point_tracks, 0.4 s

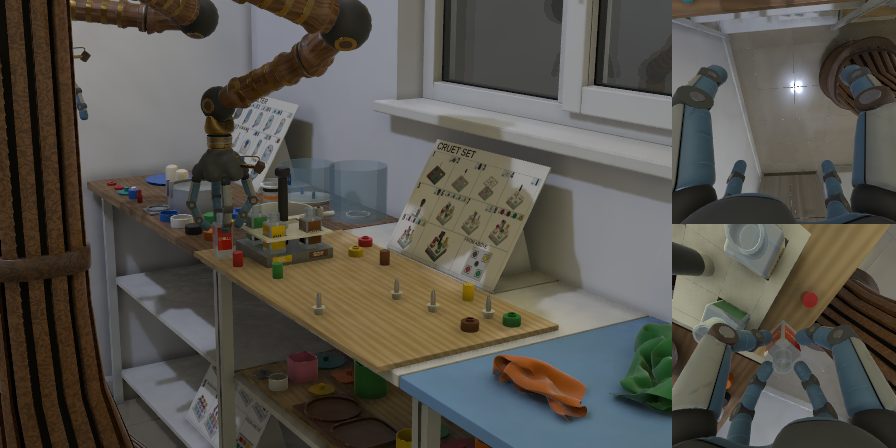R -270 -4 2395, 0 97 25, -96 8 -29, 54, tips 0 -37 178, 37 -1 179, 0 37 179, -36 0 179. L -771 -300 2698, 0 97 25, 94 9 -32, 195, tips 0 110 179, 110 0 179, 0 -110 179, -110 0 179. Base. Camera 698, 0 -97 -25
0: (219.7, 171.9, 2.365)
1: (236.5, 220.2, 2.405)
2: (205.8, 222.6, 2.384)
3: (0.000, -0.037, 0.178)
4: (0.037, -0.001, 0.179)
5: (0.000, 0.037, 0.179)
6: (-0.036, 0.000, 0.179)
10: (43.7, 65.9, 2.668)
11: (81.7, 113.1, 2.664)
12: (13.0, 109.0, 2.732)
13: (0.000, 0.110, 0.179)
14: (0.110, 0.000, 0.179)
15: (0.000, -0.110, 0.179)
16: (-0.110, 0.000, 0.179)
base: (0.000, 0.000, 0.000)

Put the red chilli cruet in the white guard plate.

0: (219.7, 172.0, 2.365)
1: (234.0, 220.5, 2.404)
2: (208.5, 222.5, 2.386)
3: (0.000, -0.032, 0.178)
4: (0.031, 0.000, 0.179)
5: (0.000, 0.032, 0.179)
6: (-0.032, 0.000, 0.179)
10: (43.8, 66.0, 2.668)
11: (81.8, 113.1, 2.665)
12: (13.1, 109.1, 2.733)
